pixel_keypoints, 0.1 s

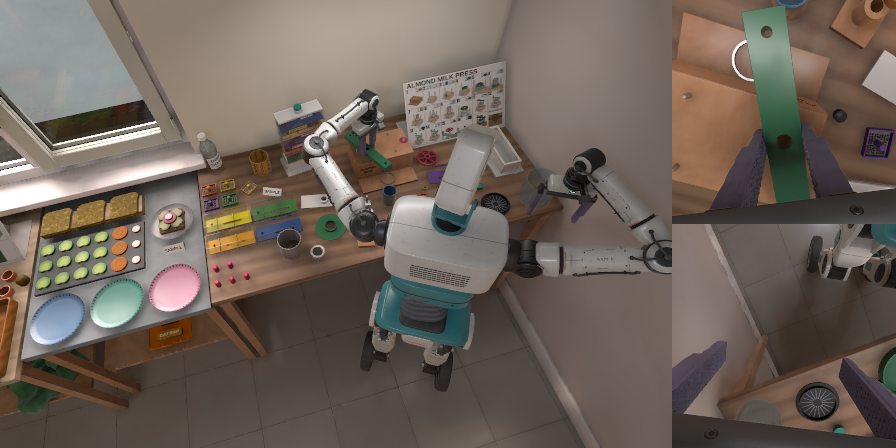R 714 -32 1319, 6 54 84, -96 -19 19, 128. L 131 -310 1663, 5 54 84, -76 57 -32, 39. Base. Camera 1391, -5 -54 -84

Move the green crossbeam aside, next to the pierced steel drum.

R729451500737490500690478500 L531356499526392500534384498 B499500570
